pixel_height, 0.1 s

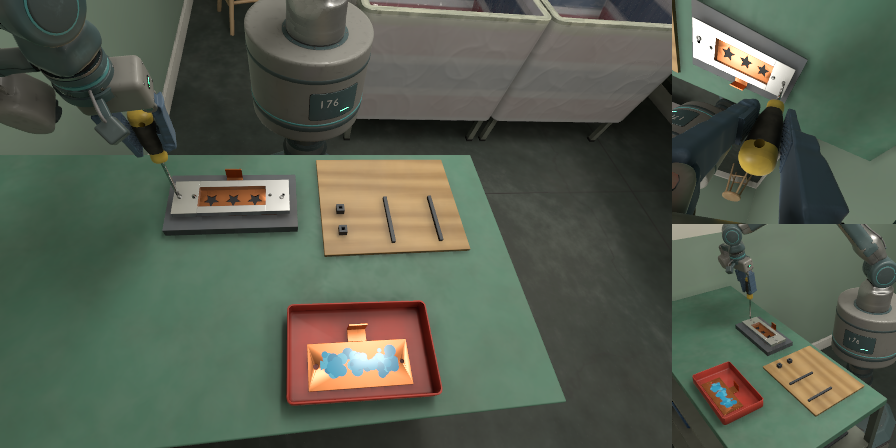R -255 417 378, 0 98 22, -97 6 -24, 31. Base. Camera 604, 9 85 52, 99 -11 0

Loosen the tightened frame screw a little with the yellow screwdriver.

R141144183500502500469 B500500500
